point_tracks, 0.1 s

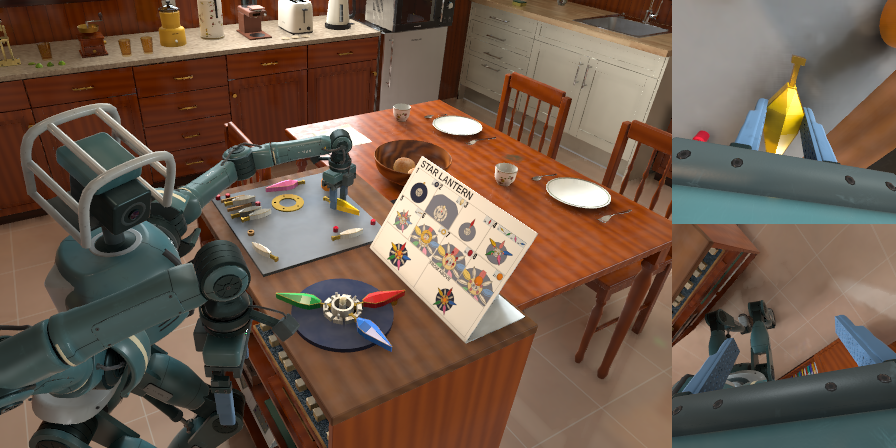R -149 232 788, -3 83 55, -1 55 -84, 110. L 7 -68 1689, -3 83 55, 64 -41 66, 37. Base. Camera 911, 2 -83 -55
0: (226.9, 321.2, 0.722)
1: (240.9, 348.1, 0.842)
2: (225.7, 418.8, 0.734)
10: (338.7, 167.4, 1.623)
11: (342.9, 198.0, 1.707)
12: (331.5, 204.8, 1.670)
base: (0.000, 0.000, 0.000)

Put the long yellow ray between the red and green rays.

0: (226.8, 321.3, 0.722)
1: (240.9, 348.2, 0.842)
2: (225.7, 418.9, 0.734)
10: (339.0, 159.5, 1.602)
11: (339.5, 193.0, 1.674)
12: (335.6, 195.5, 1.661)
